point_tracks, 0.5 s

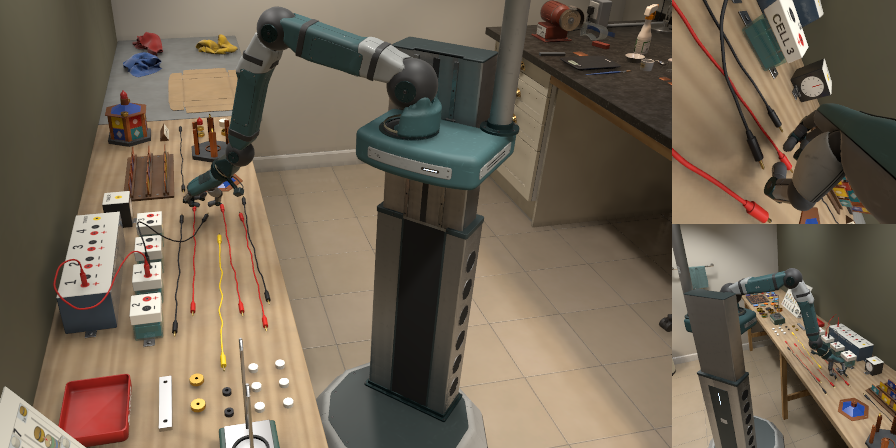R -376 -51 1895, -6 58 81, -99 5 -10, 10, tips 18 30 106, 17 65 108, 6 43 74. Base. Camera 947, 1 -86 -50
0: (198.9, 178.6, 1.798)
1: (208.8, 205.1, 1.896)
2: (198.3, 205.5, 1.893)
3: (0.018, 0.030, 0.106)
4: (0.017, 0.065, 0.108)
5: (0.006, 0.043, 0.074)
base: (0.000, 0.000, 0.000)

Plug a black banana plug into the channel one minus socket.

0: (199.6, 186.4, 1.792)
1: (209.0, 212.5, 1.891)
2: (198.4, 213.1, 1.887)
4: (0.017, 0.065, 0.107)
5: (0.006, 0.044, 0.074)
